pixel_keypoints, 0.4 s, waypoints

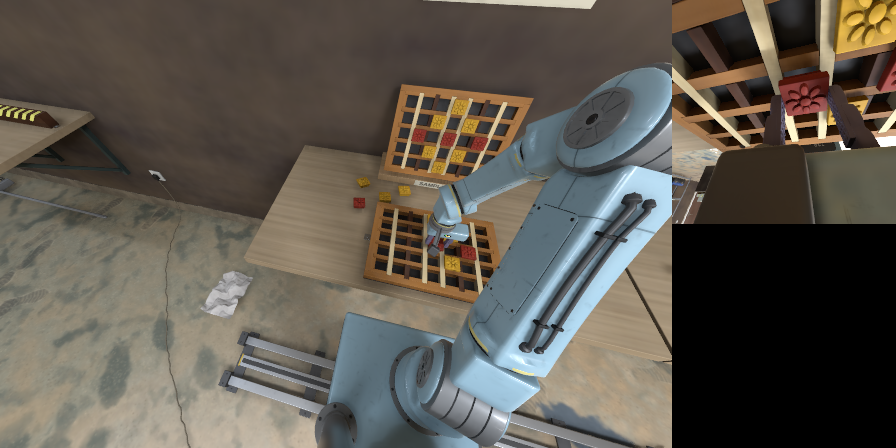R 296 52 704, 0 58 81, 97 19 -14, 43. Base. Camera 657, 0 -59 -81

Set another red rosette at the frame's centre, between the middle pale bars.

R605489511583521508601526508 B500500500
